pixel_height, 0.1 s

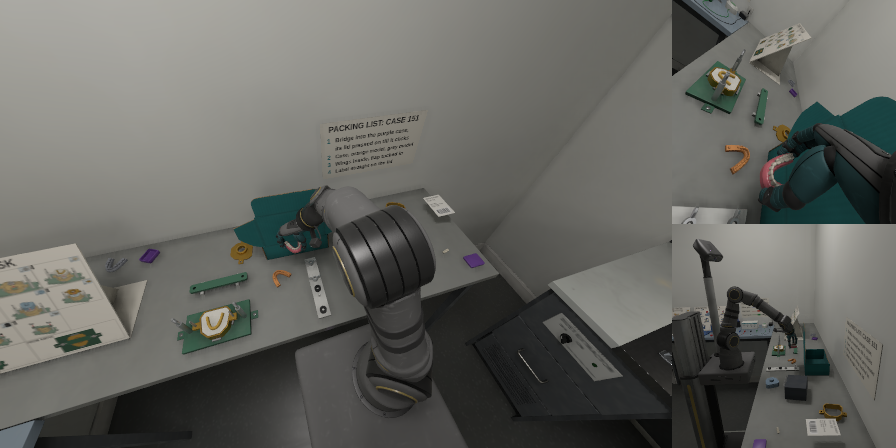R -128 549 402, 0 100 0, -98 0 21, 44, tips 12 11 105, 19 66 106, 3 69 106. Base. Camera 705, 0 74 67, 100 0 0

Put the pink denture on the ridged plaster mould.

R265252173500508501485t500511499i499495499m501494499 B500500500
